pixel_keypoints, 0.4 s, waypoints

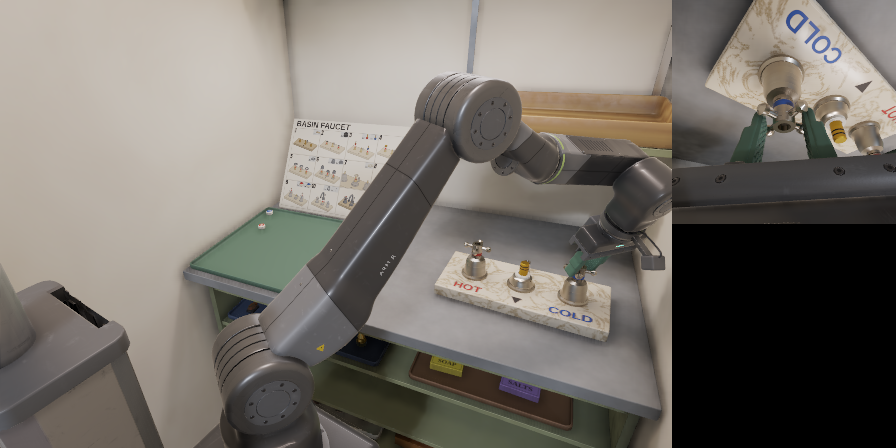R 492 87 844, -5 63 77, -97 16 -19, 35. Camera 609, -6 -88 -47

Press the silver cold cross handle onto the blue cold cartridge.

R776508500757559502728568498
